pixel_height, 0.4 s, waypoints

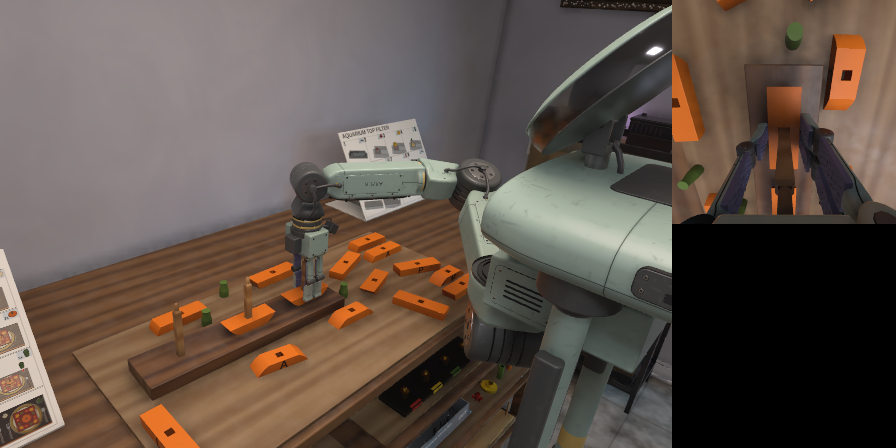R -36 581 944, 0 100 -1, 68 -1 -73, 37. Base. Camera 654, 2 41 91, 100 -6 0

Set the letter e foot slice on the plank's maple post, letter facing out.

R304288068500500500491 B500500500
